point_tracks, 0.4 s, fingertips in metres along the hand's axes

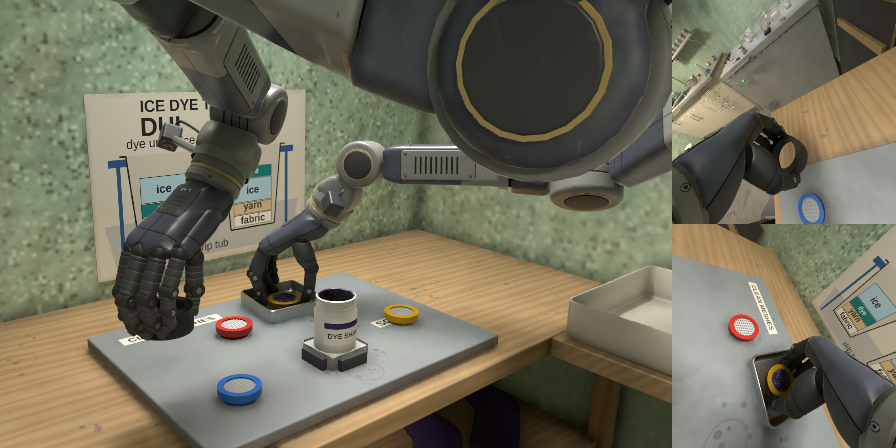R -79 110 977, -2 97 26, -99 -6 15, 45, tips 14 15 124, 21 76 126, 4 75 125, -12 68 122, -28 71 109. L -178 93 672, -2 97 25, 59 -19 78, 52, tips 15 -14 125, 21 -81 126, 4 -80 126, -12 -74 122, -28 -76 109. Base. Camera 398, 2 -97 -26
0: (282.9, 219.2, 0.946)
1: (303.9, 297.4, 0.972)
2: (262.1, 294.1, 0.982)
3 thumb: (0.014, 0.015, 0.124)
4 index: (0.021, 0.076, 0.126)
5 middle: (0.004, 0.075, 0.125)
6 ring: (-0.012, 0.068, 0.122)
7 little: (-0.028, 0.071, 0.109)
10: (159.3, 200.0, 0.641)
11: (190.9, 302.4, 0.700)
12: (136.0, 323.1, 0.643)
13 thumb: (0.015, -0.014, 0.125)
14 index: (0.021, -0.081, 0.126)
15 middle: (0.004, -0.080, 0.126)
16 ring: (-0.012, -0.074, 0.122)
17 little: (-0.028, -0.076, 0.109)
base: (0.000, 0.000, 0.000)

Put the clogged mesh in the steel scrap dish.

0: (283.9, 208.8, 0.942)
1: (309.0, 287.8, 0.967)
2: (259.3, 284.0, 0.979)
3 thumb: (0.014, 0.006, 0.124)
4 index: (0.021, 0.085, 0.126)
5 middle: (0.004, 0.084, 0.125)
6 ring: (-0.012, 0.082, 0.122)
7 little: (-0.028, 0.084, 0.109)
10: (159.4, 199.9, 0.641)
11: (185.5, 304.4, 0.694)
12: (142.4, 320.6, 0.649)
13 thumb: (0.016, -0.031, 0.123)
14 index: (0.020, -0.071, 0.125)
15 middle: (0.005, -0.073, 0.124)
17 little: (-0.027, -0.076, 0.109)
